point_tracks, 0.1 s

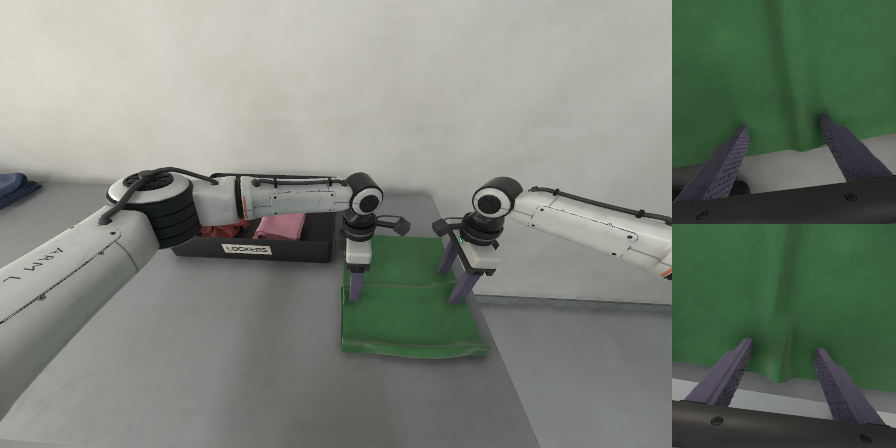R 285 150 564, 0 76 65, 6 -65 76, 76. L 48 142 572, 0 76 65, -6 65 -76, 86. Base. Head 6 43. Camera 512, 0 -73 -68
0: (466.2, 249.9, 0.487)
1: (454.6, 299.8, 0.528)
2: (442.1, 267.4, 0.601)
10: (356.4, 245.9, 0.495)
11: (353.7, 297.1, 0.532)
12: (353.6, 262.4, 0.613)
base: (0.000, 0.000, 0.000)
head: (0.099, 0.750)

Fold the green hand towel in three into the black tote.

0: (465.0, 249.1, 0.491)
1: (452.9, 296.7, 0.536)
2: (441.9, 268.1, 0.601)
10: (356.2, 245.5, 0.499)
11: (353.5, 294.4, 0.541)
12: (353.4, 263.2, 0.614)
head: (0.101, 0.749)
